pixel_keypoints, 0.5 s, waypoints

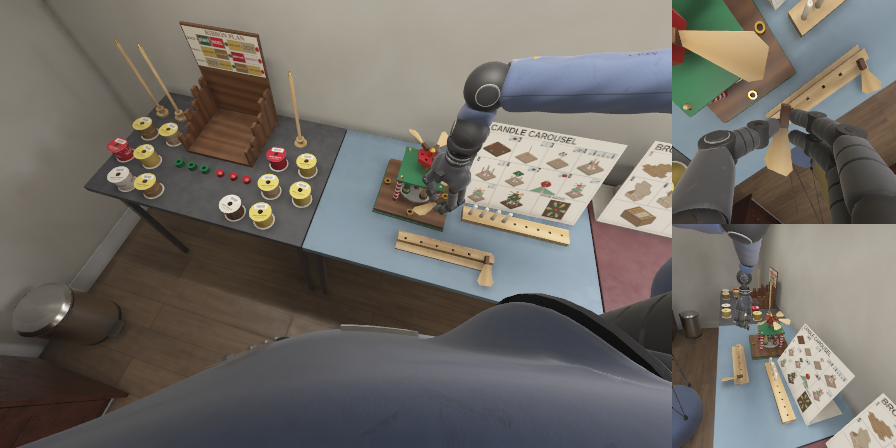R 305 -70 852, 4 51 86, 54 71 -45, 10, tips 0 -16 175, 15 16 177, -15 17 177. Base. Camera 931, 0 -48 -88

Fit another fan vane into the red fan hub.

R593334535581383523582389526t500505498i500497499m500497499 B500500500
